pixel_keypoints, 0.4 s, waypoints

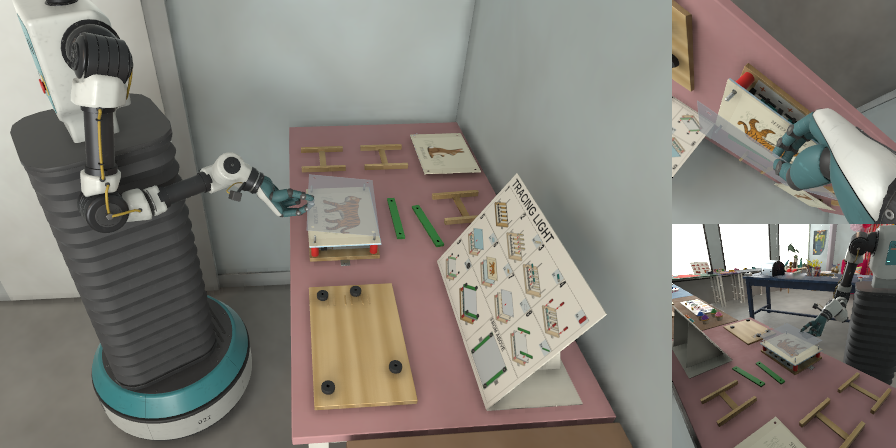R -69 -61 1364, 100 -7 -2, 7 80 59, 0, tips 15 40 123, 23 53 124, 6 53 124, -10 43 56, -22 41 51. Base. Camera 906, 1 -78 -62

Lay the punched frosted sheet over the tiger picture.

R425473502470462503471471503t500506498i499497499m500498498r500500500l501499501 B500500500
